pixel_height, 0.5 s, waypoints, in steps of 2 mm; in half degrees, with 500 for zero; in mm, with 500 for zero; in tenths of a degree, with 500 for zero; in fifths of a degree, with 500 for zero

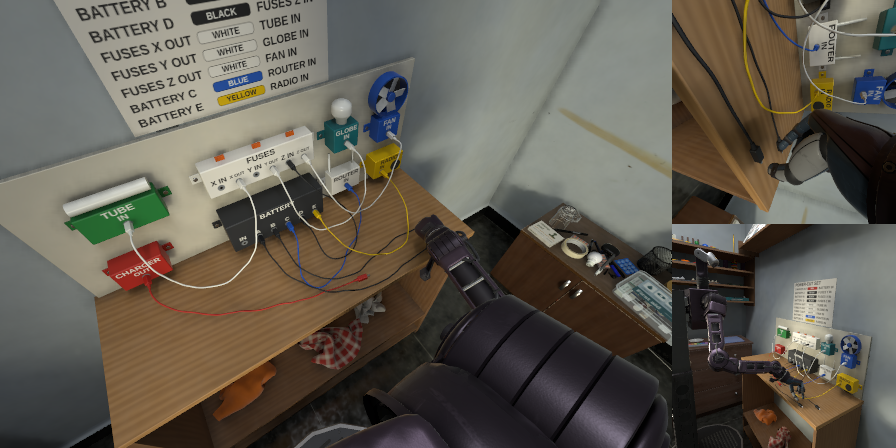R 260 654 492, 54 77 34, -54 1 84, 12, tips 12 22 105, 13 57 106, 5 37 63, -8 34 55, -18 33 50. Base. Head -37 50. Camera 1499, 0 77 64, 100 0 0

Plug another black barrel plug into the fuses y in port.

R431243410501500500499t500500500i500500500m500500500l500500500 B500500500
